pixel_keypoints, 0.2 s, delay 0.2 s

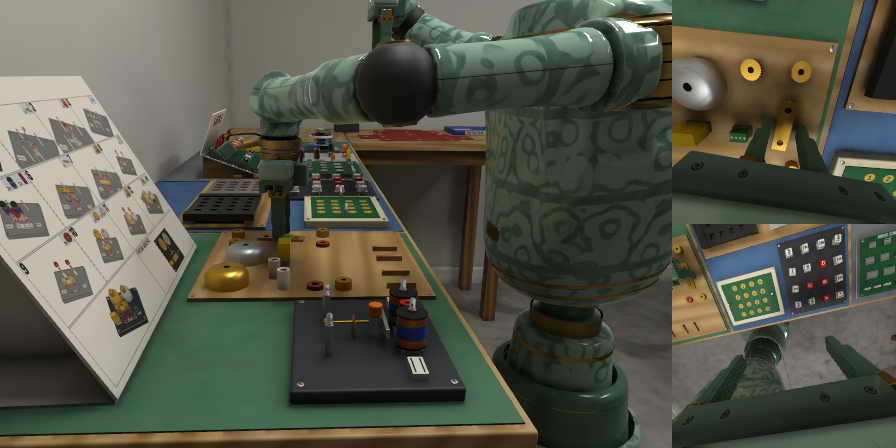R 92 -342 1093, -1 96 27, -6 -27 96, 110. L -91 10 887, -1 96 27, 8 -26 96, 34. Base. Camera 266, 1 -96 -27

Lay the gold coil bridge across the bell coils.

R545157500 L444403501447506492443515511 B500500500
